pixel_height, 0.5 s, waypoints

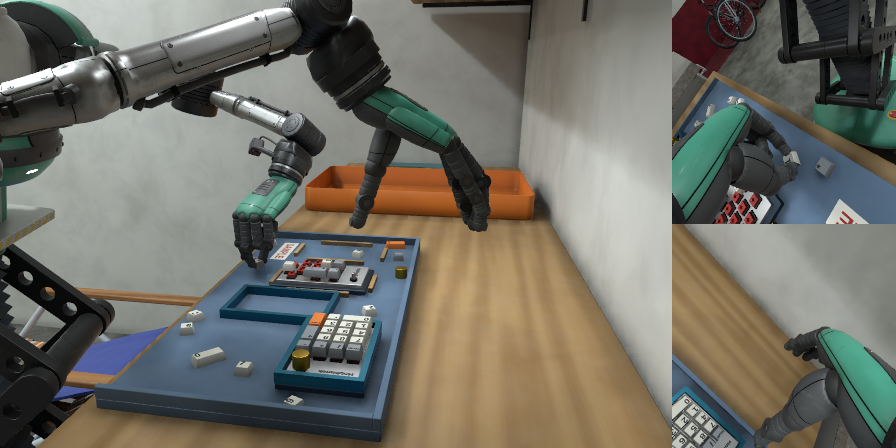R 81 152 580, 0 100 0, 100 0 5, 96, tips 15 -12 123, 21 106 124, 4 106 125, -13 107 122, -28 104 102. L -133 310 918, 0 100 0, 64 0 77, 1, tips 15 -35 124, 16 -59 125, 6 -43 72, -10 -40 63, -21 -39 57. Base. Camera 347, 0 27 96, 100 1 0

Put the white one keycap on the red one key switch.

R414215195t500500500 L295242067500455500499t501488496i502512496m500500495r500499495l500500497
